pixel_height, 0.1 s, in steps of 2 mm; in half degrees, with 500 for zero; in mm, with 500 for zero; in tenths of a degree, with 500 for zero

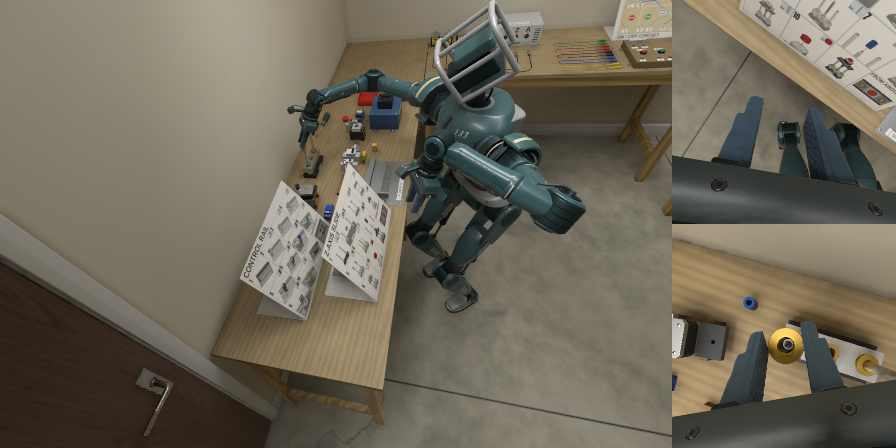R -298 893 1228, -48 87 -14, -27 0 96, 29. L 107 752 670, -30 95 -5, -17 0 99, 35. Base. Camera 1912, -12 76 63, 99 16 0

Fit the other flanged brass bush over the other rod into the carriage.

R302147494500500500471 L412203580 B500500500
